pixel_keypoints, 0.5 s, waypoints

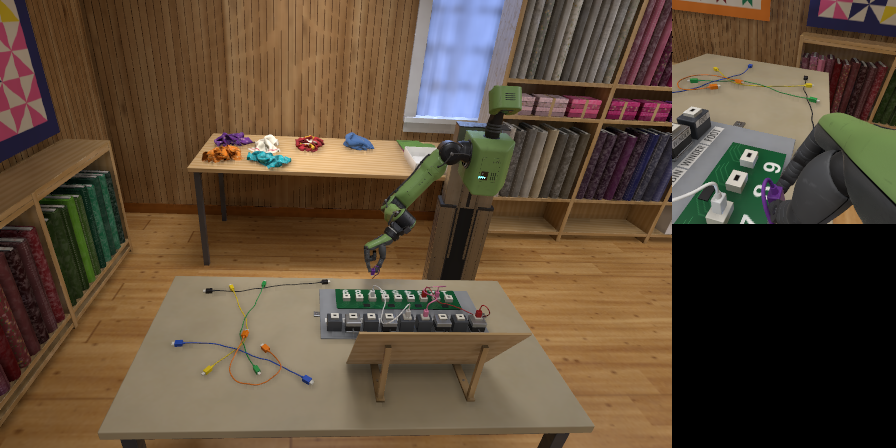R 138 169 1524, -10 100 1, -99 -10 -5, 2, tips 15 33 124, 16 57 126, 7 45 63, -10 44 55. Base. Camera 1801, 6 -88 -47

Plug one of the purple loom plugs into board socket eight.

R538530512536578512533577512t502513496i502485495m500500500r500500500
